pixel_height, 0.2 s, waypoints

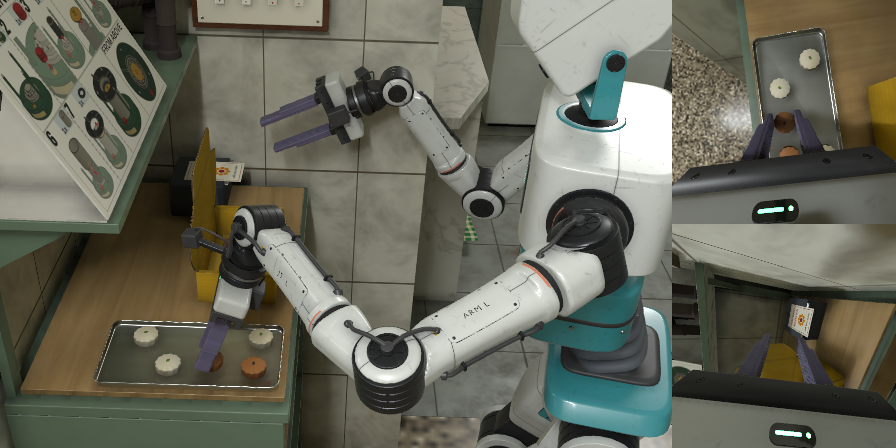R -100 773 1484, -91 42 2, 42 91 0, 50. L -178 914 1005, -34 94 1, 2 0 100, 38. Base. Camera 964, 2 55 83, 100 -3 0

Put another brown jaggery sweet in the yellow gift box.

R273132191500500500500 L205342070500501500495 B499500500
